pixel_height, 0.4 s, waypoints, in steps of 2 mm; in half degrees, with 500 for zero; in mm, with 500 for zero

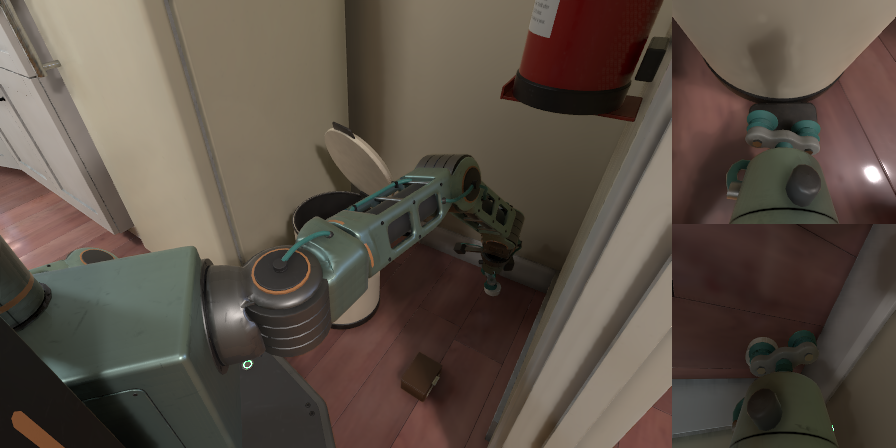R 378 790 728, 12 96 24, 8 -25 97, 0. L -134 855 656, 63 70 35, 42 8 -90, 40. Camera 869, -3 62 78, 100 5 0

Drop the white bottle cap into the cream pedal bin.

R482275048504499499500 L303321003499499499500
